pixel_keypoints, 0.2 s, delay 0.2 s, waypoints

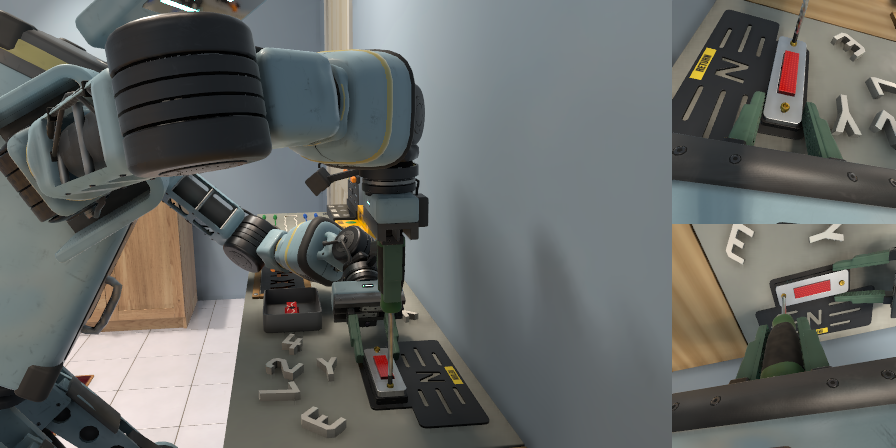R 66 77 677, 3 97 23, -10 -22 97, 29. L 60 188 806, 10 68 -73, -99 4 -10, 42. Base. Camera 381, -1 -98 -22

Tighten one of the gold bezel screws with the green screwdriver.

R551438498555585520547578477 L528596500523690501556686500 B500500500
